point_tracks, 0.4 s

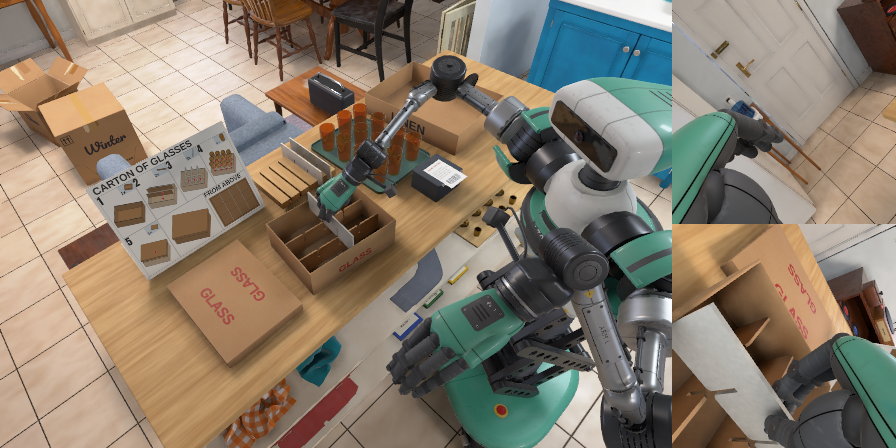R -19 -23 1216, -23 44 87, -71 53 -46, 0, tips 16 38 124, 24 53 125, 9 51 125, -10 43 56, -22 41 51. L 131 182 595, -20 72 67, 90 -13 41, 96, tips 15 12 123, 21 -106 124, 4 -106 125, -13 -107 122, -28 -104 102. Base. Camera 1029, -5 -66 -75
0: (338.5, 192.9, 1.112)
1: (330.9, 212.8, 1.220)
2: (325.8, 216.5, 1.211)
3: (0.016, 0.038, 0.124)
4: (0.024, 0.053, 0.125)
5: (0.009, 0.051, 0.125)
6: (-0.010, 0.043, 0.056)
7: (-0.022, 0.041, 0.051)
10: (466.4, 304.2, 0.515)
11: (464.2, 345.7, 0.619)
12: (395.3, 367.8, 0.571)
13: (0.015, 0.012, 0.123)
14: (0.021, -0.106, 0.124)
15: (0.004, -0.106, 0.125)
16: (-0.013, -0.107, 0.122)
17: (-0.028, -0.104, 0.102)
base: (0.000, 0.000, 0.000)

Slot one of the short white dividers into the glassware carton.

0: (339.1, 199.3, 1.130)
1: (331.5, 218.3, 1.238)
2: (326.5, 222.1, 1.229)
3: (0.016, 0.056, 0.117)
4: (0.022, 0.046, 0.122)
5: (0.005, 0.039, 0.118)
7: (-0.021, 0.041, 0.052)
10: (466.3, 304.0, 0.515)
11: (464.1, 345.5, 0.619)
12: (395.2, 367.6, 0.571)
